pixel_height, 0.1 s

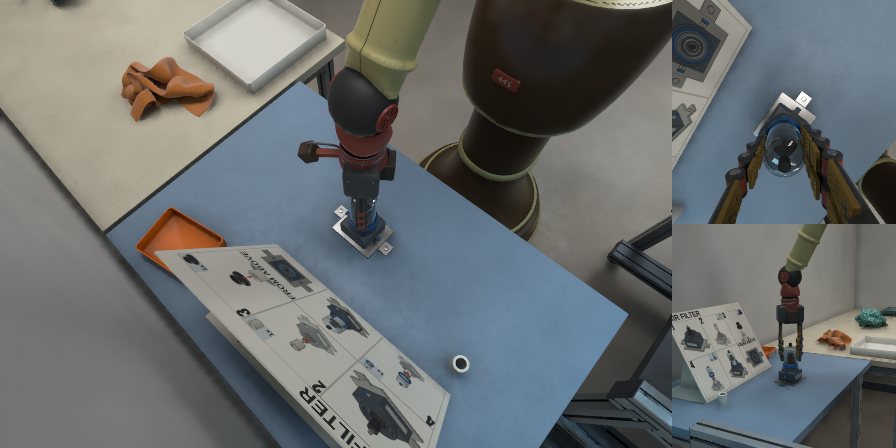R 9 620 318, 0 100 0, 10 0 99, 46. Base. Camera 717, -6 90 42, 100 6 0

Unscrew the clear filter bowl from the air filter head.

R362208096500445500491 B500500500
